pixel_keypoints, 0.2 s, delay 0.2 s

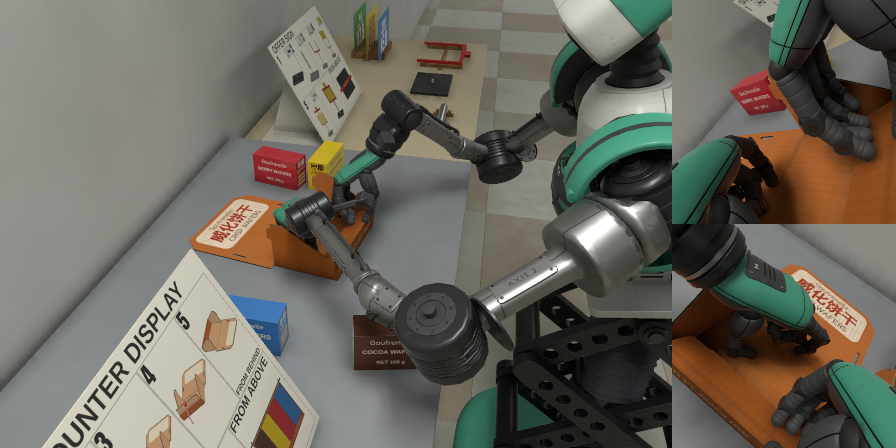R 46 -13 1172, 16 91 37, -96 7 26, 14, tips 17 36 122, 21 64 125, 4 65 123, -12 66 122, -27 68 109. L -54 31 1179, 4 65 76, 32 71 -62, 29, tips 16 -17 107, 16 -77 108, 6 -44 74, -10 -41 66, -21 -39 60. Base. Camera 683, -1 -83 -55

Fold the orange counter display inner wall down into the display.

R510404503539486496512494503t498486502i500509501m500508502r500506500l500506500 L467473508476548507468518510t500505501i500500500m500500500l500500500 B500500500
